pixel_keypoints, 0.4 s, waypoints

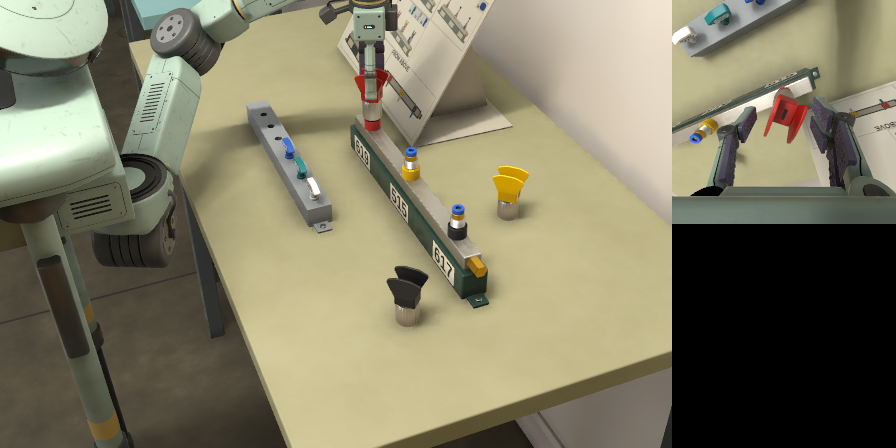R 63 -255 1565, 5 80 60, 6 -61 79, 70. Base. Camera 921, -5 -79 -61

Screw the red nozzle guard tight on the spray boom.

R533190500529294512539276488 B500500500
